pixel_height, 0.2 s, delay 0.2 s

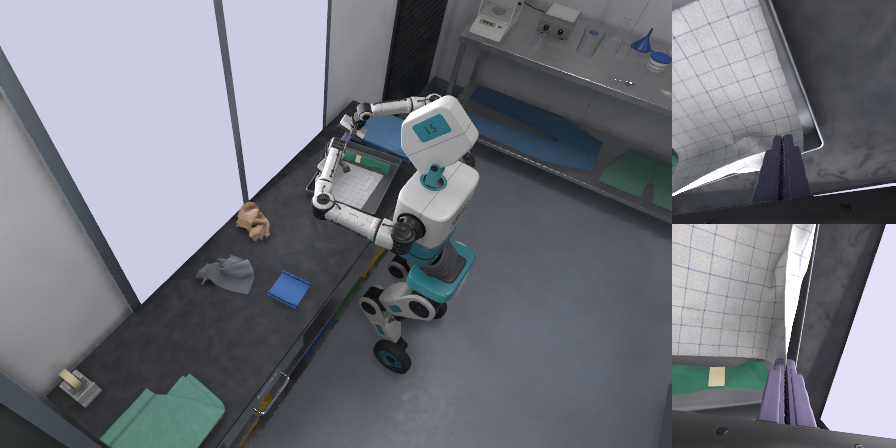R 108 1522 1697, -34 93 15, -85 -37 38, 2. L 28 1538 1489, -19 96 20, -62 4 -78, 3. Base. Camera 1639, 4 78 62, 100 -6 0

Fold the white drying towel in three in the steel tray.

R340145115500500500498 L322179098499500501497
